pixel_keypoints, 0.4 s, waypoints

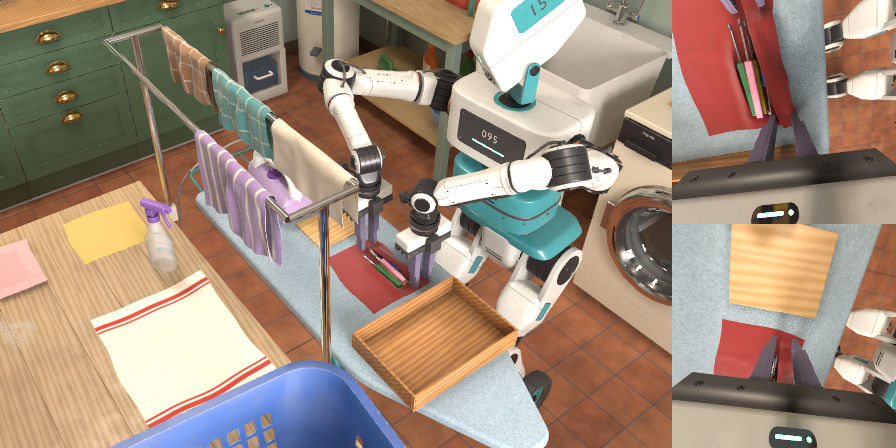R 79 44 1785, 3 75 66, 79 -42 44, 27. L 204 132 1683, 3 75 66, 82 -40 41, 27. Base. Camera 2102, -1 -76 -66

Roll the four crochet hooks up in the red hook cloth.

R530472501 L585527501589575500576586502 B500500500
